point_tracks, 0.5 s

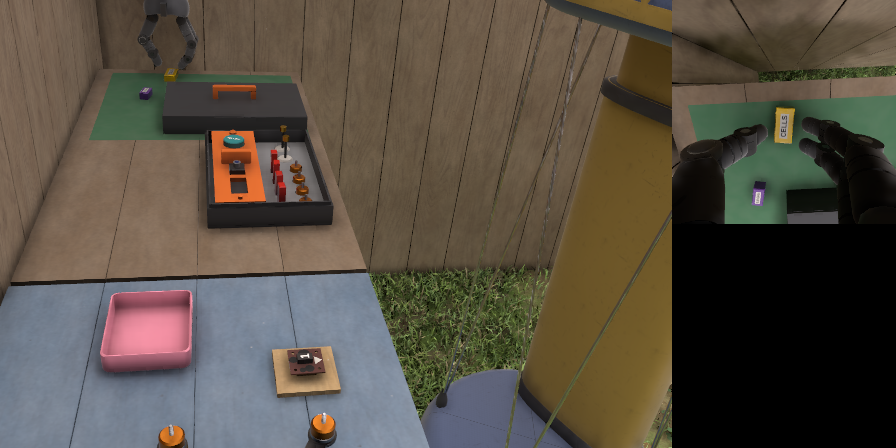R -434 -432 1721, -6 85 52, 100 2 8, 42, tips 0 -33 177, 15 32 178, -15 31 178. Base. Camera 1412, 7 -85 -52
0: (166.0, 11.3, 1.658)
1: (157.1, 57.5, 1.718)
2: (181.3, 58.6, 1.723)
3: (0.000, -0.033, 0.177)
4: (0.015, 0.032, 0.178)
5: (-0.015, 0.031, 0.178)
base: (0.000, 0.000, 0.000)

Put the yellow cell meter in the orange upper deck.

0: (167.3, 21.0, 1.671)
1: (158.6, 66.3, 1.731)
2: (181.5, 67.5, 1.736)
3: (0.000, -0.032, 0.176)
4: (0.015, 0.030, 0.178)
5: (-0.015, 0.030, 0.178)
